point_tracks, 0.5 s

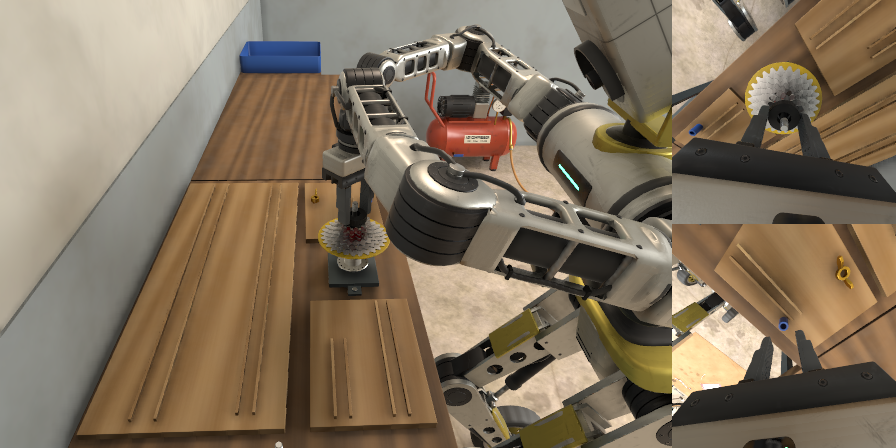R 75 -122 988, -1 83 56, -89 -27 38, 32. L 32 -22 774, -2 83 56, -73 37 -58, 41. Base. Camera 554, 1 -82 -57
0: (372.6, 114.4, 0.921)
1: (380.6, 169.9, 0.978)
2: (358.6, 164.6, 0.998)
10: (357.2, 145.5, 0.707)
11: (341.0, 216.8, 0.757)
12: (366.1, 204.1, 0.792)
base: (0.000, 0.000, 0.000)

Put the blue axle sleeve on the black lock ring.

0: (372.3, 126.7, 0.932)
1: (379.8, 180.7, 0.991)
2: (358.1, 175.1, 1.010)
10: (357.3, 145.7, 0.707)
11: (337.0, 218.2, 0.753)
12: (369.9, 202.9, 0.796)
